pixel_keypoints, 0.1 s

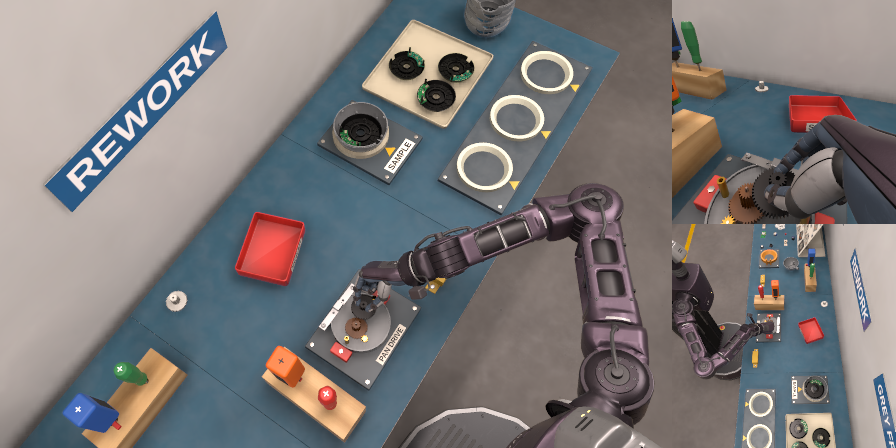R 53 154 1122, -31 80 51, -82 -50 27, 3, tips 13 28 104, 13 50 106, 6 37 55, -8 34 49, -18 34 45. Base. Camera 1177, -4 -42 -91

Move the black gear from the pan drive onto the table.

R536528506518603506510596505t501508498i501493498m500501499r500501499l500501499
